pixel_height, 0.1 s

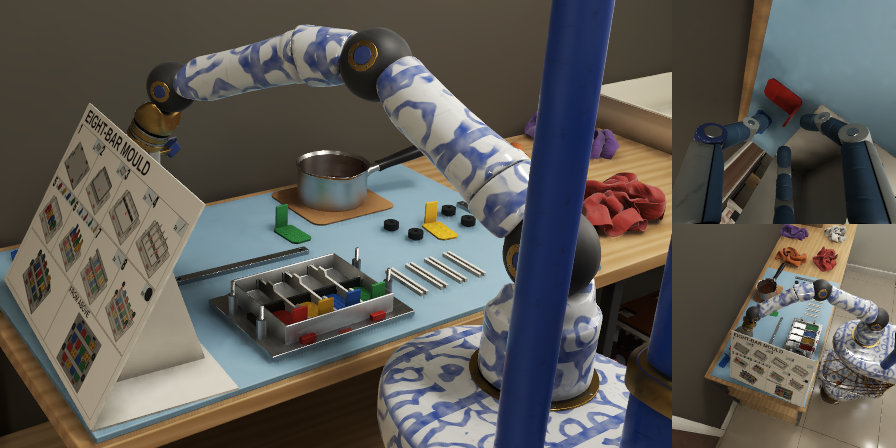R -340 615 1366, -46 88 13, 41 34 -84, 42, tips 0 -29 146, 26 15 146, -25 15 147. Base. Camera 701, 2 41 91, 100 -4 0

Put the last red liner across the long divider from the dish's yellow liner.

R104215081501500501501t500500500i500500500m500500500 B500500500
